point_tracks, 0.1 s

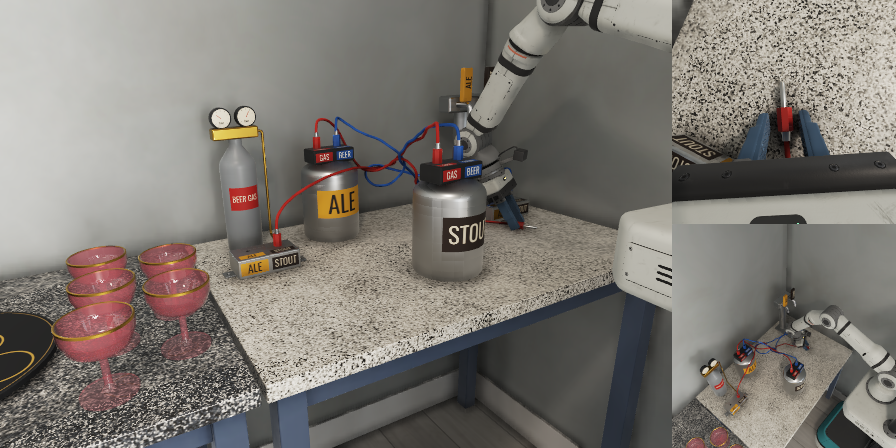R 435 -6 1125, 48 87 4, -57 35 -74, 32. Camera 375, -4 -95 -31
0: (491.9, 176.9, 1.120)
1: (518.1, 216.9, 1.144)
2: (512.0, 224.4, 1.106)

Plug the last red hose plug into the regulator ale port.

0: (491.9, 177.3, 1.120)
1: (516.2, 219.6, 1.133)
2: (513.9, 222.5, 1.118)
